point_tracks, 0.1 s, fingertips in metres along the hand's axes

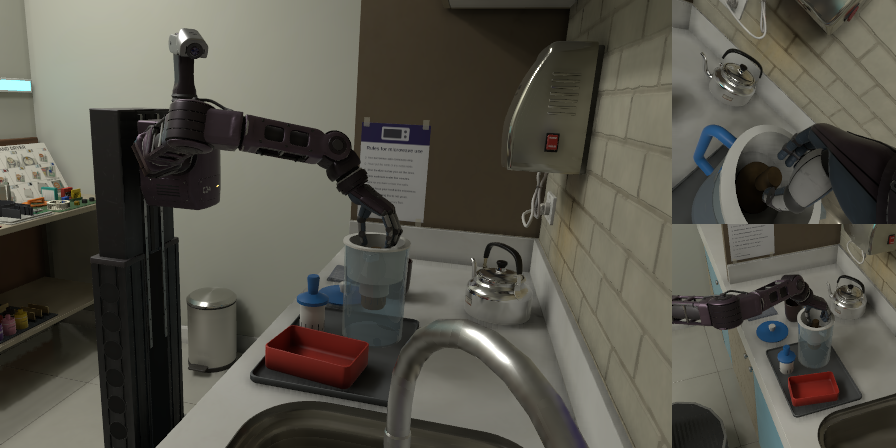R 82 35 1039, -4 97 24, 97 10 -23, 36, tips 13 15 105, 18 64 106, 3 64 105, -10 64 102, -23 66 92. Camera 1360, 4 -97 -23
0: (379.7, 180.8, 1.011)
1: (362.1, 238.9, 1.046)
2: (390.0, 241.9, 1.033)
3 thumb: (0.013, 0.015, 0.105)
4 index: (0.018, 0.064, 0.106)
5 middle: (0.003, 0.064, 0.105)
6 ring: (-0.010, 0.064, 0.102)
7 little: (-0.023, 0.066, 0.092)

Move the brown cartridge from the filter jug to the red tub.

0: (379.0, 191.1, 1.016)
1: (364.4, 248.9, 1.050)
2: (386.2, 251.3, 1.039)
3 thumb: (0.013, 0.021, 0.105)
4 index: (0.018, 0.057, 0.106)
5 middle: (0.003, 0.059, 0.105)
6 ring: (-0.010, 0.058, 0.102)
7 little: (-0.023, 0.062, 0.092)
